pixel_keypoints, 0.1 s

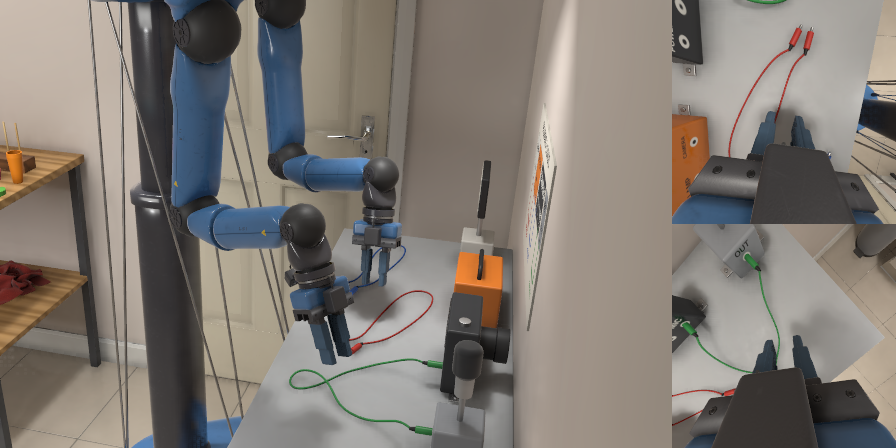R 0 218 1219, 24 96 12, -72 26 -65, 26. L 82 117 1538, -6 99 12, -95 -9 31, 26. Base. Camera 812, 4 -92 -40

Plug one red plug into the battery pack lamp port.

R481591500 L541515474522597473541604470
